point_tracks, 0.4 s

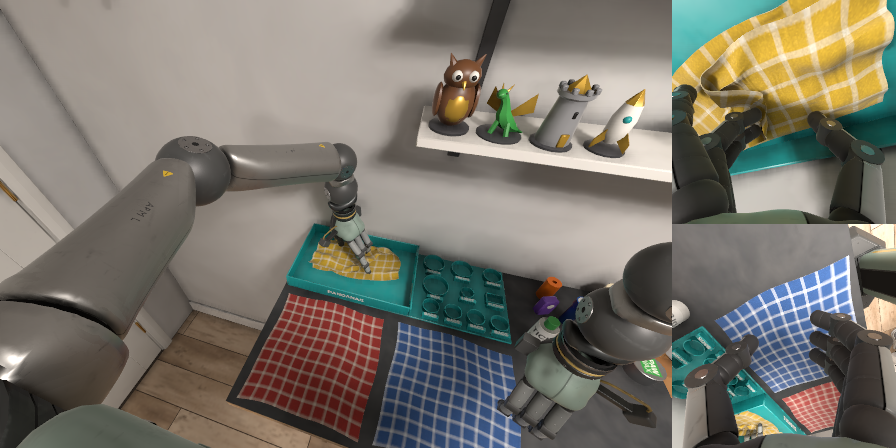R 313 281 476, -1 74 67, -64 51 -57, 54, tips 0 -37 145, 23 35 147, 0 35 147, -23 35 147. L 39 71 835, 12 66 74, -70 -47 53, 48, tips 0 35 144, 23 -89 138, 0 -31 146, -23 -33 147. Base. Camera 650, 0 -72 -69
0: (564.7, 363.8, 0.395)
1: (530.6, 375.3, 0.497)
2: (518.8, 413.8, 0.454)
3: (0.000, -0.037, 0.145)
4: (0.023, 0.035, 0.147)
5: (0.000, 0.035, 0.147)
6: (-0.023, 0.035, 0.147)
10: (344.6, 219.7, 0.746)
11: (340.2, 241.5, 0.853)
12: (357.3, 253.6, 0.817)
13: (0.000, 0.035, 0.144)
14: (0.023, -0.089, 0.138)
15: (0.000, -0.031, 0.146)
16: (-0.023, -0.033, 0.147)
base: (0.000, 0.000, 0.000)

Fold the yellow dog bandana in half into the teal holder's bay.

0: (564.5, 363.5, 0.395)
1: (530.5, 375.0, 0.498)
2: (518.7, 413.7, 0.455)
5: (0.000, 0.036, 0.147)
10: (346.7, 221.7, 0.742)
11: (340.2, 241.9, 0.851)
12: (357.0, 254.6, 0.818)
13: (0.000, 0.032, 0.147)
15: (0.000, -0.033, 0.146)
